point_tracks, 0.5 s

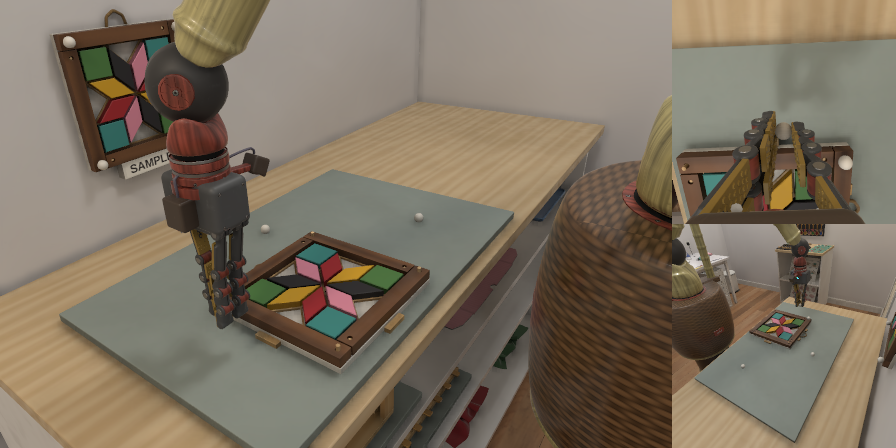R -144 102 642, 3 89 46, -80 -25 54, 16. Base. Camera 477, -4 -89 -46
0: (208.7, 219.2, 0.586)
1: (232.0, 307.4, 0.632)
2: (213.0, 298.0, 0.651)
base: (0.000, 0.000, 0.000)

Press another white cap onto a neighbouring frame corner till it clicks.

0: (309.8, 227.1, 0.561)
1: (322.3, 315.8, 0.612)
2: (309.6, 310.2, 0.623)
